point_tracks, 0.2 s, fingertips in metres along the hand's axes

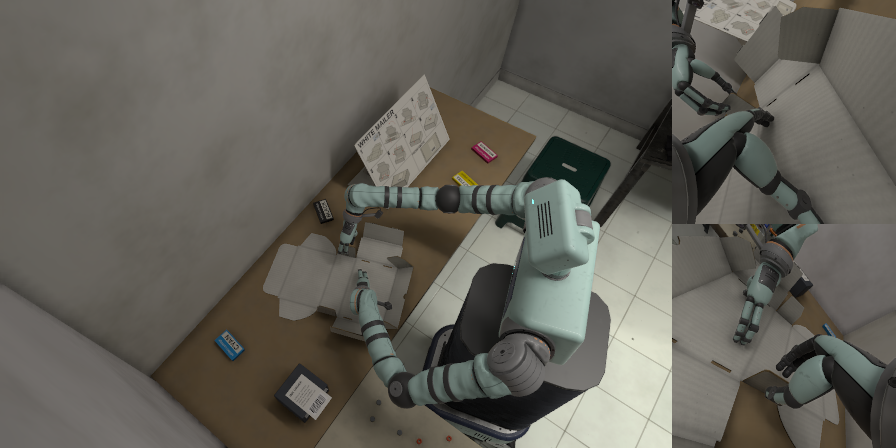R 45 78 1674, 6 52 85, -51 75 -42, 24, tips 12 21 105, 17 58 105, 3 57 105. L 97 237 1657, 5 50 86, 8 86 -50, 81, tips 13 31 89, 18 -109 89, 4 -110 91. Base. Camera 1542, -6 -51 -86
0: (346.7, 228.0, 1.571)
1: (351.2, 240.9, 1.683)
2: (344.8, 250.9, 1.664)
3 thumb: (0.012, 0.021, 0.105)
4 index: (0.017, 0.058, 0.105)
5 middle: (0.003, 0.057, 0.105)
10: (363.5, 278.6, 1.553)
11: (365.2, 306.8, 1.631)
12: (362.0, 279.2, 1.682)
13 thumb: (0.013, 0.031, 0.089)
14 index: (0.018, -0.109, 0.089)
15 middle: (0.004, -0.110, 0.091)
base: (0.000, 0.000, 0.000)

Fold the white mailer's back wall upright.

0: (345.8, 229.3, 1.582)
1: (350.3, 242.0, 1.694)
2: (344.1, 252.0, 1.675)
3 thumb: (0.012, 0.020, 0.105)
5 middle: (0.003, 0.058, 0.105)
10: (363.4, 279.5, 1.560)
11: (365.4, 308.2, 1.636)
12: (362.2, 280.9, 1.688)
13 thumb: (0.013, 0.030, 0.089)
14 index: (0.018, -0.109, 0.090)
15 middle: (0.005, -0.096, 0.097)
